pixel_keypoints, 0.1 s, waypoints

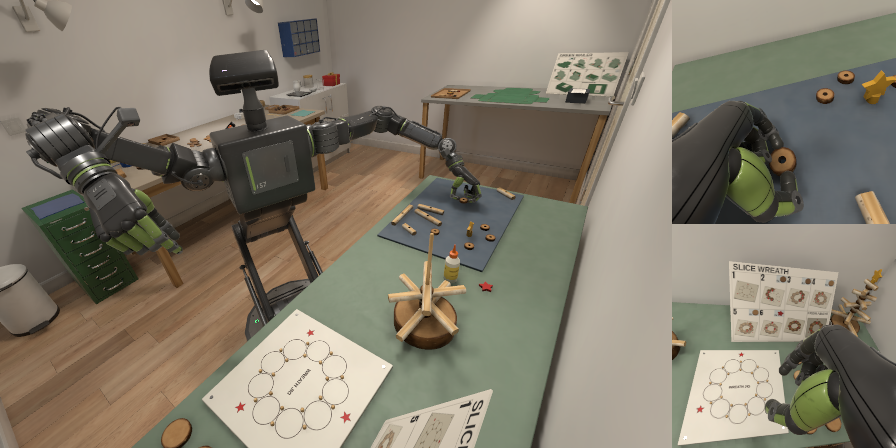R -274 28 537, 46 62 63, 47 44 -77, 18, tips 15 23 124, 15 70 125, 6 43 75, -10 40 66, -21 39 60. L 481 -80 1198, -16 97 17, -84 -22 49, 15, tips 17 -24 106, 17 -66 108, 6 -43 71, -10 -41 62, -21 -40 56. Base. Camera 671, -9 -83 -55

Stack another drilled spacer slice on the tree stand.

R272452499337516495339531503t500500500i500500500m500500499r500500500l500500500 L634421479623468477629469482t500499500i500502499m500500500r500500500l500500500 B500500500
